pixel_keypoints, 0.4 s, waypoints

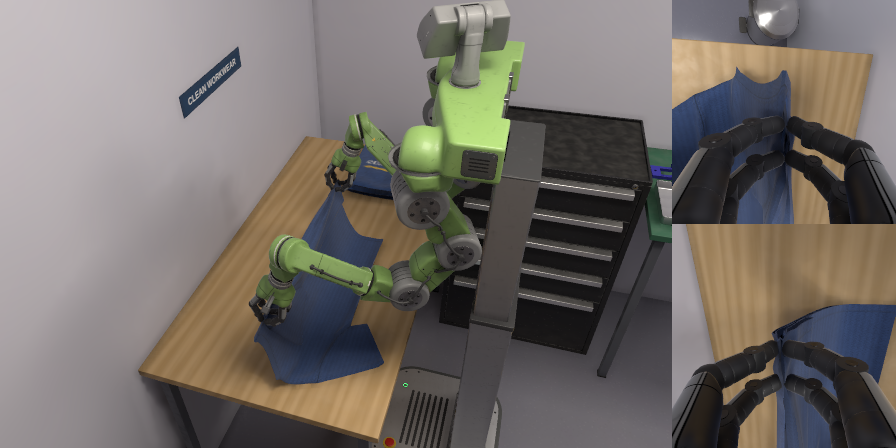R 3 -133 1891, -29 67 68, 91 42 -3, 1, tips 18 -11 145, 18 6 143, -18 7 144, -18 -9 144. L -179 237 1453, -29 67 69, -90 -43 4, 1, tips 18 9 144, 18 -7 144, -18 -7 144, -18 9 145. Base. Camera 1344, -4 -77 -63

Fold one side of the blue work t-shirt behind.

R509402502497439502500442502t501529481i500464472m500461471r500540470 L439594503428633503432636503t500472482i500539471m500538470r500460470 B500500500
